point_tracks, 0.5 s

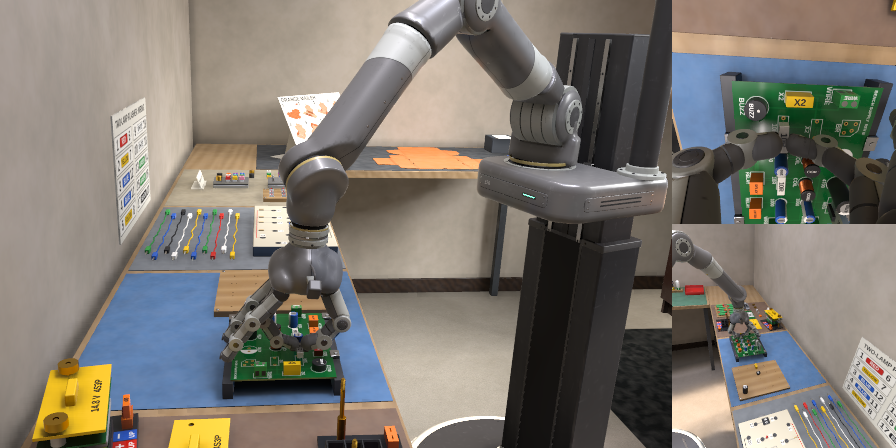R -58 195 1002, -9 95 29, -99 -5 -14, 3, tips 0 -14 158, 30 111 168, 0 12 161, -30 111 168. Base. Camera 518, 3 -96 -29
0: (304.2, 275.5, 0.968)
1: (305.6, 346.3, 1.004)
2: (291.4, 346.0, 1.001)
3: (0.000, -0.014, 0.158)
4: (0.030, 0.111, 0.168)
5: (0.000, 0.012, 0.161)
6: (-0.030, 0.111, 0.168)
base: (0.000, 0.000, 0.000)

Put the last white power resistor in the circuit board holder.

0: (304.0, 281.4, 0.971)
1: (304.6, 351.8, 1.006)
2: (292.0, 351.5, 1.003)
3: (0.000, -0.011, 0.157)
5: (0.000, 0.008, 0.159)
